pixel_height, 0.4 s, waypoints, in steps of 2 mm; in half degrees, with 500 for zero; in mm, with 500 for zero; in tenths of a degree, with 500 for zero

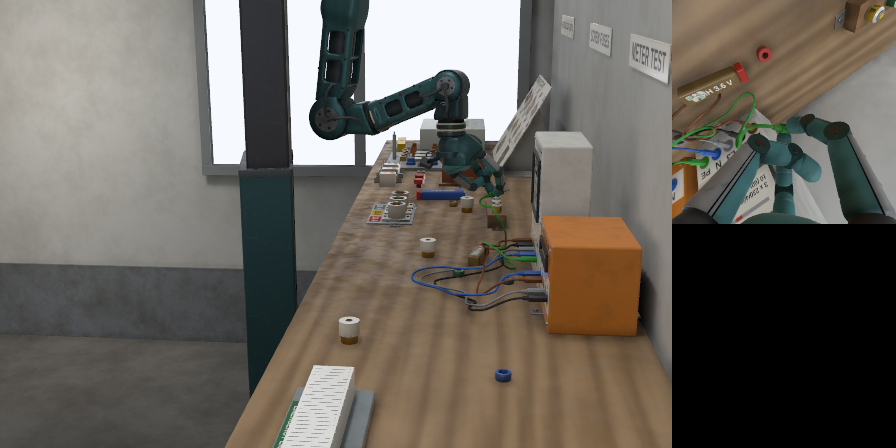R 317 414 1815, 60 78 16, 71 -62 35, 19, tips 0 29 105, 11 6 149, -11 6 150. Base. Camera 1398, 0 25 97, 100 2 0

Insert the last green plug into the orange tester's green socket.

R466222476503554507497t500500500i481489487m519489487
